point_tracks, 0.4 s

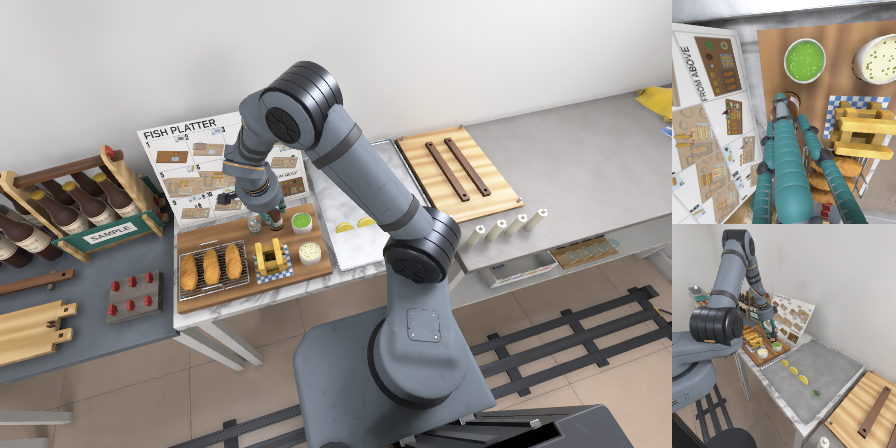R -185 -29 876, -1 31 95, 84 52 -16, 44. Base. Camera 801, 0 -55 -84
0: (262.6, 196.6, 0.762)
1: (262.7, 207.2, 0.881)
2: (280.5, 218.7, 0.870)
base: (0.000, 0.000, 0.000)

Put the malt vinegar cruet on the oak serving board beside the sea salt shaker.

0: (263.8, 198.5, 0.770)
1: (265.0, 210.0, 0.888)
2: (279.9, 219.7, 0.879)
